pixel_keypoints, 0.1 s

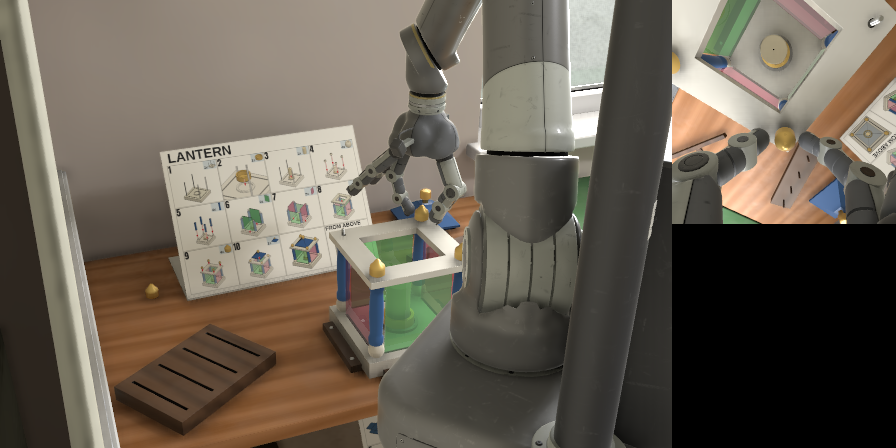R 148 -29 1393, 0 90 44, -80 -26 55, 32, tips 0 -28 176, 30 125 157, 0 27 178, -30 125 157. Base. Camera 793, -1 -90 -44

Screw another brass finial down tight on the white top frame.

R588375500601476506569472494t500500500i500500500m500500500r500500500 B500500500
